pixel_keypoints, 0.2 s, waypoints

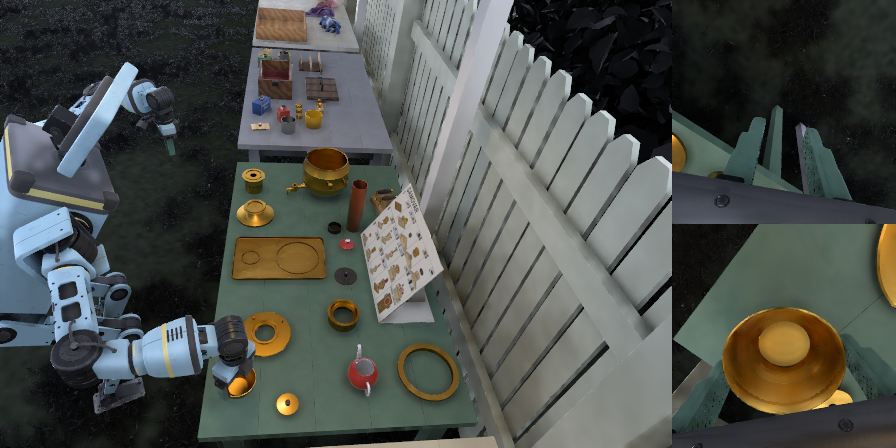R -261 412 1113, -9 74 67, 48 -56 68, 95. L -643 -291 1633, -9 74 67, -52 -61 60, 35. Base. Camera 1155, 9 -74 -67

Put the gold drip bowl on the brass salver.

R400659534390719536414675528 L329345500
